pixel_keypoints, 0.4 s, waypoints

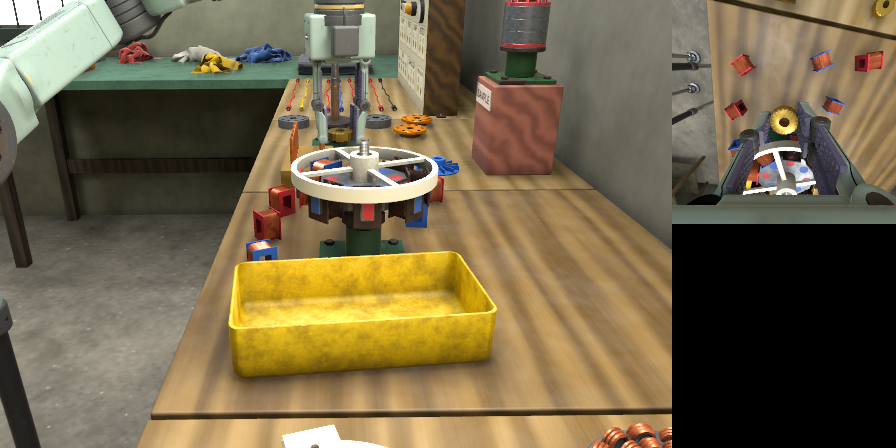R 5 -130 797, 1 92 38, 98 -7 16, 34. Base. Camera 328, -1 -92 -38

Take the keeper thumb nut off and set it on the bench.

R497313578483436578514435569 B500500500
